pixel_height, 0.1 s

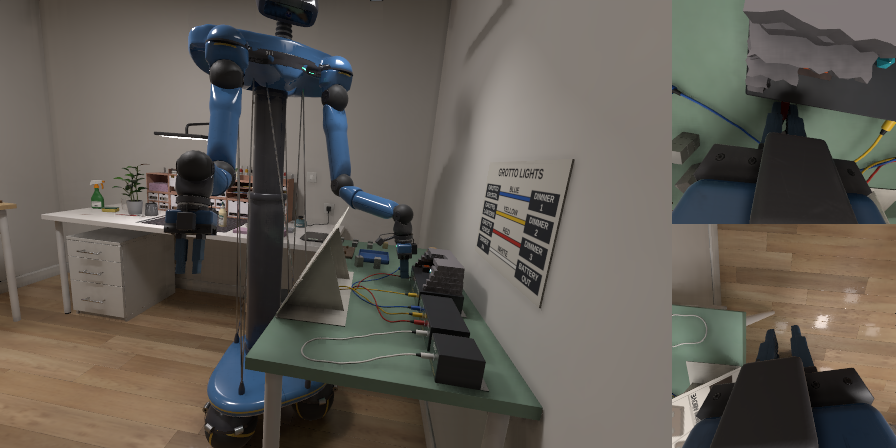R -297 243 616, 6 95 -32, -99 3 -12, 22. L 284 380 1061, 15 99 -2, -14 0 -99, 11. Base. Camera 422, 2 20 98, 100 -8 0

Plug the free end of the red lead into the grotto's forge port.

R188267179 L405273042500500500490 B500500500
